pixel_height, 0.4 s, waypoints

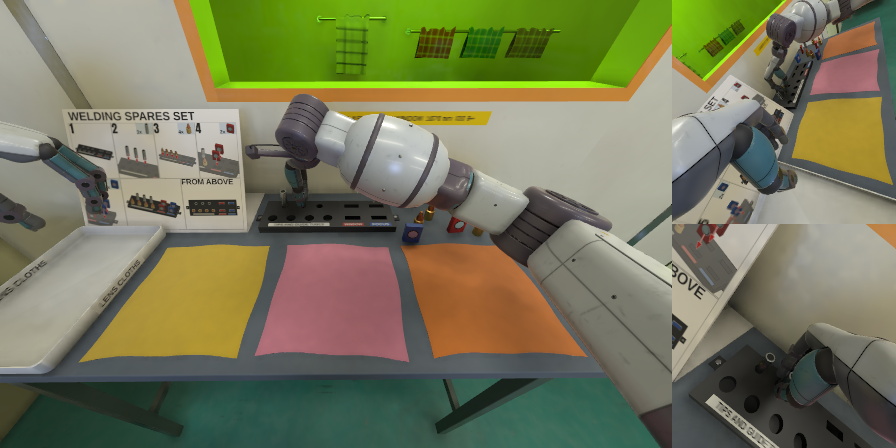R -101 348 529, -1 100 1, -19 -1 98, 12, tips 22 41 153, 29 72 154, 6 75 154. L -446 218 294, 0 100 0, -75 0 -66, 50, tips 21 -23 153, 30 -93 155, 5 -93 154. Base. Head 0 40. Camera 400, 0 64 77, 100 0 0

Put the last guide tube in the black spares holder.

R299196052500501499519t499491500i500511500m500510500 L061209182500499500501t500500500 B499500500
